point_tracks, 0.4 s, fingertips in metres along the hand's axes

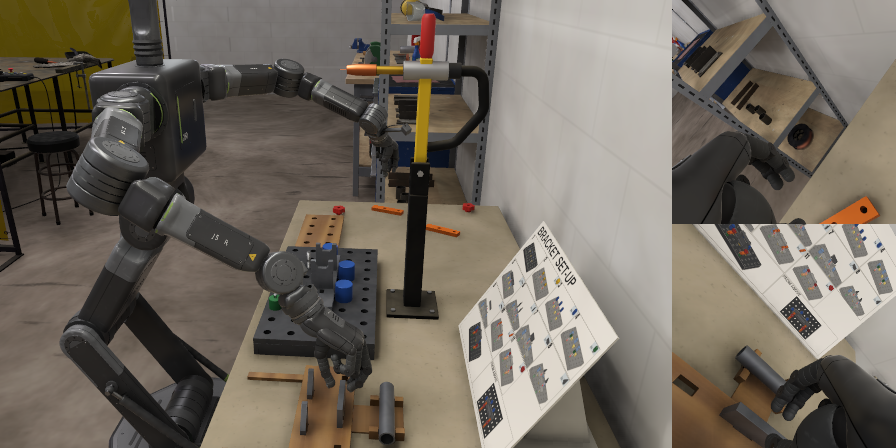R 9 269 980, -2 98 22, 100 4 -7, 20, tips 15 30 124, 24 64 125, 6 64 125, -10 40 66, -22 39 59. L 174 -176 1885, 0 91 41, -44 36 -82, 36, tips 15 -21 124, 24 -72 126, 6 -72 125, -10 -40 66, -21 -39 60. Base. Camera 670, 0 -92 -39
0: (341.5, 314.1, 0.953)
1: (328.6, 379.1, 0.981)
2: (351.6, 380.4, 0.978)
3 thumb: (0.015, 0.030, 0.124)
4 index: (0.024, 0.064, 0.125)
5 middle: (0.006, 0.064, 0.125)
6 ring: (-0.010, 0.040, 0.066)
7 little: (-0.022, 0.039, 0.059)
10: (388.8, 134.2, 1.837)
11: (384.4, 172.1, 1.862)
12: (390.6, 167.3, 1.908)
13 thumb: (0.015, -0.021, 0.124)
14 index: (0.024, -0.072, 0.126)
15 middle: (0.006, -0.072, 0.125)
16 ring: (-0.010, -0.040, 0.066)
17 little: (-0.021, -0.039, 0.060)
base: (0.000, 0.000, 0.000)

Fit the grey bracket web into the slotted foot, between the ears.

0: (342.3, 329.5, 0.967)
1: (330.1, 393.2, 0.994)
2: (351.5, 394.4, 0.992)
3 thumb: (0.015, 0.032, 0.124)
4 index: (0.024, 0.062, 0.125)
5 middle: (0.006, 0.061, 0.125)
7 little: (-0.021, 0.038, 0.059)
10: (388.9, 134.3, 1.837)
11: (384.5, 172.2, 1.863)
12: (390.7, 167.3, 1.908)
13 thumb: (0.015, -0.021, 0.125)
15 middle: (0.006, -0.072, 0.126)
